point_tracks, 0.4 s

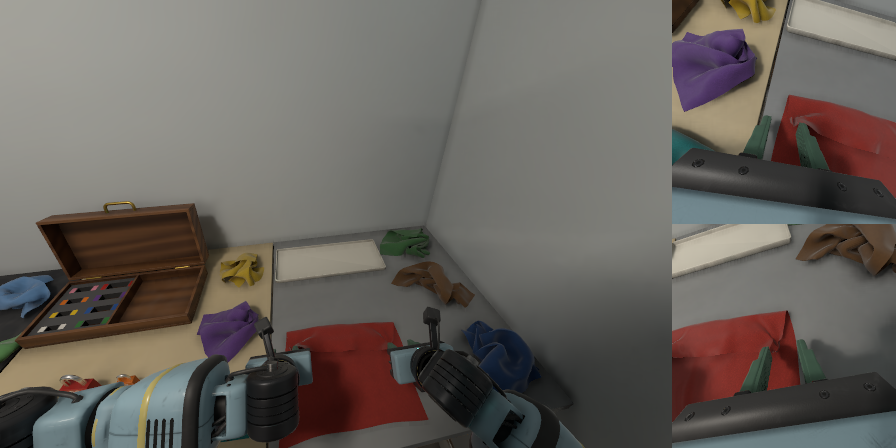R 147 274 557, -11 21 97, 99 -9 14, 36. L -112 282 545, -13 20 97, 99 -8 14, 36. Base. Head -7 34. Camera 1401, 0 -82 -57
0: (426.1, 364.2, 0.441)
1: (388.8, 348.1, 0.553)
2: (412.7, 344.2, 0.561)
10: (278.2, 373.5, 0.429)
11: (296.4, 350.6, 0.549)
12: (270.2, 354.7, 0.541)
base: (0.000, 0.000, 0.000)
head: (-0.123, 0.601)

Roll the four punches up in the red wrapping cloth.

0: (430.9, 360.1, 0.421)
1: (393.5, 357.3, 0.526)
2: (418.6, 353.2, 0.534)
10: (275.7, 372.7, 0.405)
11: (296.2, 362.3, 0.519)
12: (268.5, 366.7, 0.511)
